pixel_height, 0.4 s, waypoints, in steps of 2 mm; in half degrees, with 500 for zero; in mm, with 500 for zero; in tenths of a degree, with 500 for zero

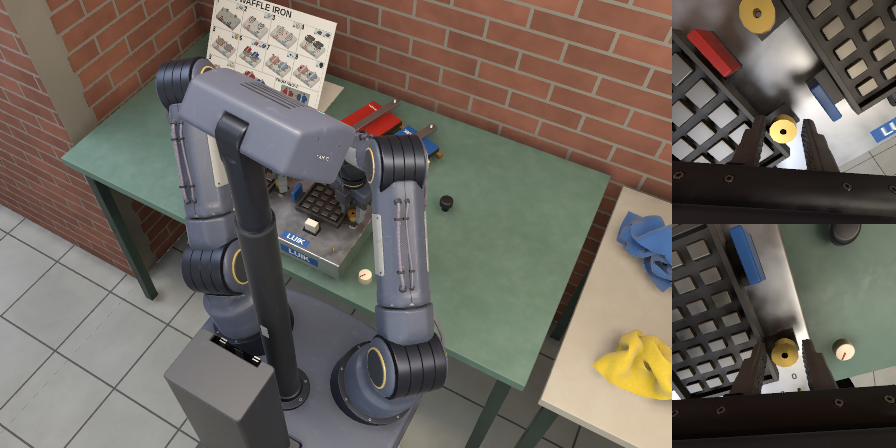R 26 1155 933, 0 100 0, 73 0 -68, 36. L -156 1154 1039, 0 100 1, 29 1 -96, 36. Base. Camera 2096, -1 79 61, 100 1 0

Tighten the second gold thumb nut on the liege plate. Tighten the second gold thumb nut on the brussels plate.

R352212470500392500500 L280180471500393499500 B500500500
